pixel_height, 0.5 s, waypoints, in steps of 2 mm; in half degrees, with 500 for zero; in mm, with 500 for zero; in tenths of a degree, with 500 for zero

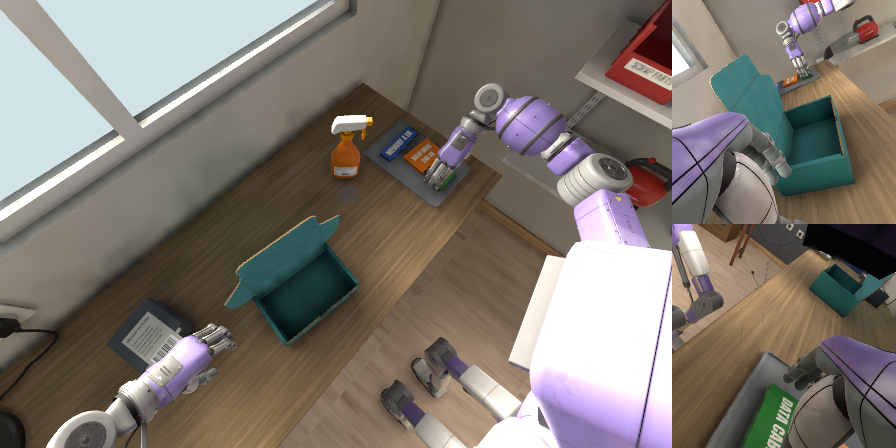R 331 743 489, 0 100 0, -68 0 -74, 96, tips 15 -9 124, 21 102 125, 4 103 125, -12 103 122. L -214 639 -6, 23 97 10, -50 21 -84, 44, tips 15 -17 124, 21 -76 125, 4 -77 125, -12 -77 121. Base. Camera 1577, 1 92 40, 100 -1 0

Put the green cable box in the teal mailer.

R443175412500500500490t500505500i500494500m500494500r500495500 L220358469500500500501t500500500i500500500r500500500 B500500500
